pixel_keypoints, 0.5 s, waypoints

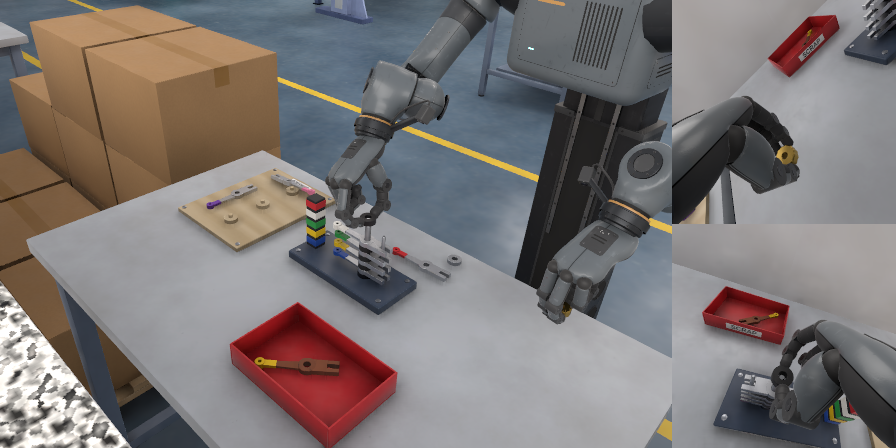R 49 -3 919, 22 92 33, -83 35 -44, 11, tips 17 27 108, 25 64 109, 6 45 64, -14 43 56. L 328 118 826, -3 84 54, 81 -30 50, 21, tips 17 -27 123, 25 -65 125, 6 -64 125, -14 -42 56. Base. Camera 619, 2 -84 -55

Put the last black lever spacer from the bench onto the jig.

R513415518533514515523521520t501503499i500493497m500500500r500500500 L744518500728615495717624504t502484496i500508498m499508497r500500500
